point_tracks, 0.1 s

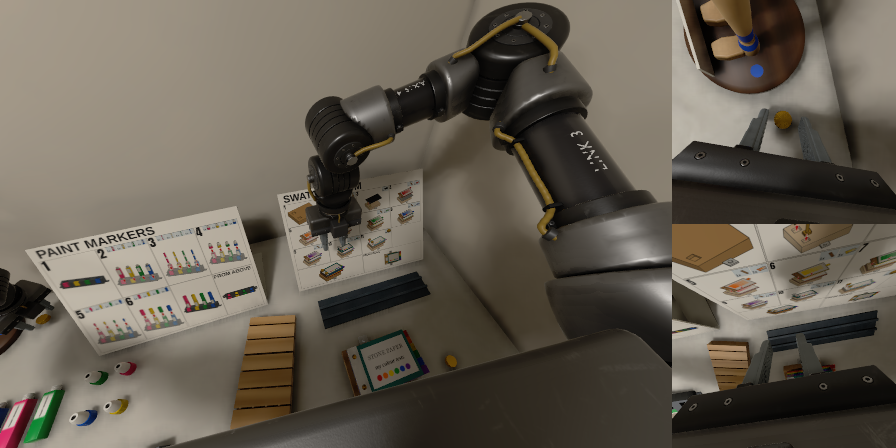R -5 46 551, 0 65 76, 94 -25 22, 34. L -808 251 606, -39 56 73, 15 -74 65, 42. Base. Head -12 49. Camera 1449, 0 -66 -75
0: (332.6, 207.2, 0.460)
1: (322.4, 244.6, 0.545)
2: (343.2, 238.7, 0.557)
10: (6.0, 302.2, 0.519)
11: (47.7, 304.4, 0.627)
12: (24.2, 327.8, 0.586)
base: (0.000, 0.000, 0.000)
head: (-0.206, 0.850)

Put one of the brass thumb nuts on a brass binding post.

0: (332.7, 207.3, 0.459)
1: (322.4, 244.6, 0.545)
2: (343.2, 238.8, 0.556)
10: (11.7, 304.2, 0.527)
11: (50.8, 307.0, 0.633)
12: (30.2, 327.9, 0.597)
